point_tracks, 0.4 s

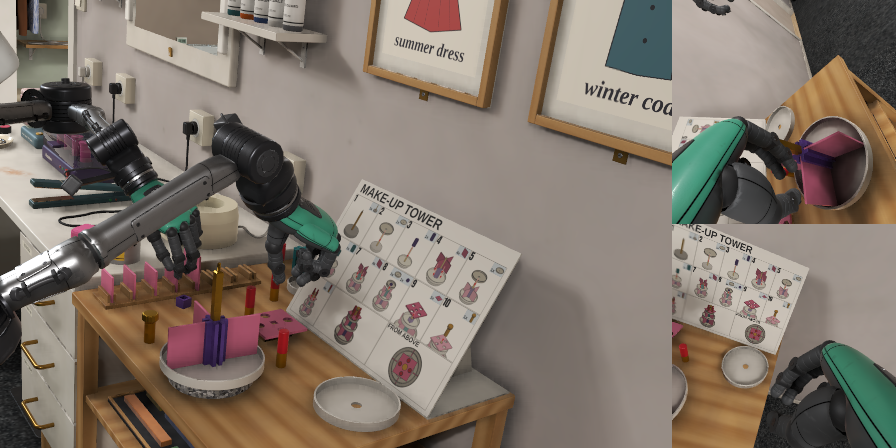R -58 63 1046, -24 80 55, 87 -6 48, 13, tips 15 33 125, 23 61 125, 7 61 126, -10 40 66, -22 39 59. L -259 69 1319, 13 87 47, -77 -21 60, 16, tips 15 -31 124, 24 -62 125, 7 -62 125, -10 -41 66, -22 -39 59. Base. Camera 1432, 11 -94 -32
0: (311.1, 195.8, 0.980)
1: (278.0, 273.7, 1.038)
2: (301.2, 271.2, 1.054)
3: (0.015, 0.033, 0.125)
4: (0.023, 0.061, 0.125)
5: (0.007, 0.061, 0.126)
6: (-0.010, 0.040, 0.066)
7: (-0.022, 0.039, 0.059)
10: (157.4, 199.7, 1.262)
11: (167.2, 262.8, 1.329)
12: (181.7, 268.2, 1.308)
13: (0.015, -0.031, 0.124)
14: (0.024, -0.062, 0.125)
15: (0.007, -0.062, 0.125)
16: (-0.010, -0.041, 0.066)
17: (-0.022, -0.039, 0.059)
base: (0.000, 0.000, 0.000)

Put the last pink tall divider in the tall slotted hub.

0: (311.5, 195.8, 0.981)
1: (277.9, 273.7, 1.038)
2: (301.1, 271.4, 1.054)
4: (0.024, 0.061, 0.126)
7: (-0.021, 0.040, 0.059)
10: (157.4, 177.6, 1.310)
11: (159.2, 238.5, 1.379)
12: (177.2, 242.1, 1.367)
16: (-0.010, -0.040, 0.066)
